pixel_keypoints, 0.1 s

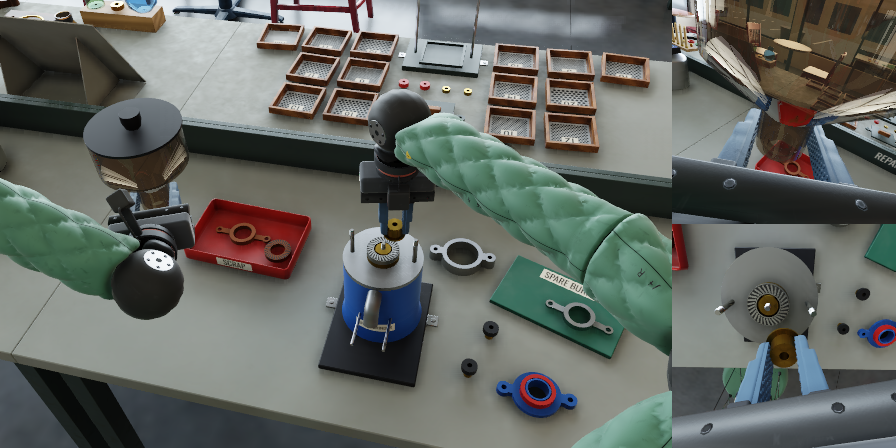R 96 2 1018, 3 70 72, 100 -2 -2, 23. L -276 -45 954, -19 -58 79, 98 -17 11, 47. Base. Camera 1016, -4 -69 -72

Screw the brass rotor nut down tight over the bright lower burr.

R549416532542498529554496531 L315525499337449499299459500 B500500500
